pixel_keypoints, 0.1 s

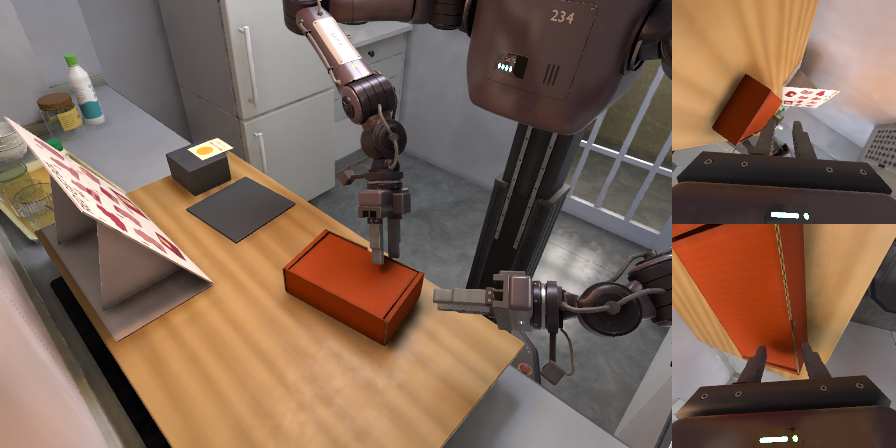R 92 56 787, 4 99 12, 58 -12 81, 50. L 161 114 639, -91 1 42, -38 -46 -80, 24. Camera 711, -1 -77 -64

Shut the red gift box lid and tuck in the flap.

R542418509531515514544514489 L685612489597603521601611489
